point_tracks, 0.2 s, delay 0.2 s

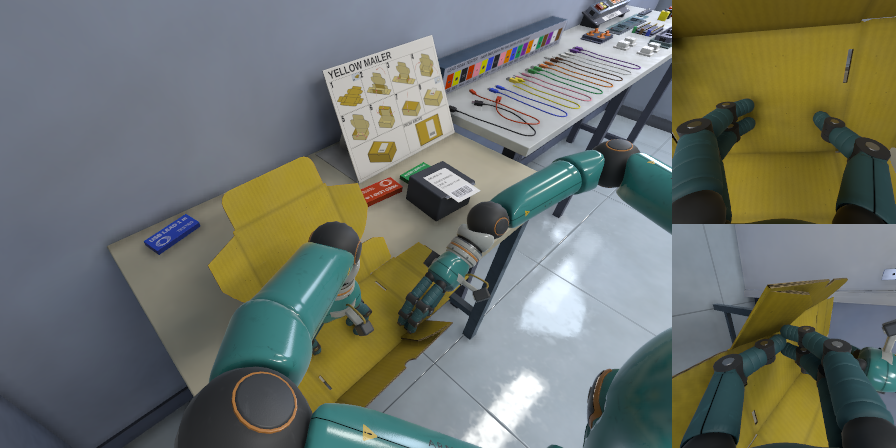R 134 179 707, -61 79 -2, -41 -34 -84, 0, tips 0 -6 144, 12 4 145, -12 3 146. L -1 201 699, 0 72 69, -82 40 -41, 65, tips 0 42 145, 12 -40 147, -12 -41 147. Base. Camera 1444, 0 -73 -68
0: (448.7, 269.1, 0.709)
1: (409.9, 321.9, 0.716)
2: (407.2, 320.5, 0.699)
3: (0.000, -0.006, 0.144)
4: (0.012, 0.004, 0.145)
5: (-0.012, 0.003, 0.146)
10: (334.3, 295.1, 0.616)
11: (314.8, 347.1, 0.682)
12: (353.5, 322.6, 0.717)
13: (0.000, 0.042, 0.145)
14: (0.012, -0.040, 0.147)
15: (-0.012, -0.041, 0.147)
base: (0.000, 0.000, 0.000)

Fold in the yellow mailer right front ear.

0: (446.4, 267.1, 0.714)
1: (408.0, 319.6, 0.720)
2: (405.2, 318.1, 0.704)
3: (0.000, -0.005, 0.144)
4: (0.012, 0.005, 0.146)
5: (-0.012, 0.002, 0.145)
10: (335.3, 298.5, 0.622)
11: (314.4, 350.7, 0.685)
12: (353.5, 326.3, 0.722)
13: (0.000, 0.041, 0.146)
14: (0.012, -0.045, 0.148)
15: (-0.012, -0.039, 0.147)
